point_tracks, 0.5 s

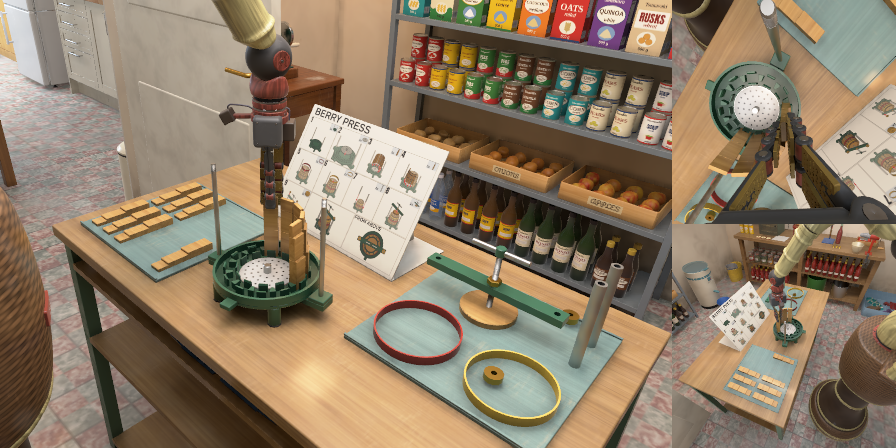R -130 -52 1100, -4 88 48, 3 -48 88, 7. Base. Camera 678, 4 -87 -48
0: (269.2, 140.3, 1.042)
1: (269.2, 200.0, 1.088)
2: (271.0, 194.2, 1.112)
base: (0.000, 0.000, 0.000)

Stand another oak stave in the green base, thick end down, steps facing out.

0: (269.1, 140.3, 1.042)
1: (268.7, 201.4, 1.082)
2: (271.2, 192.9, 1.116)
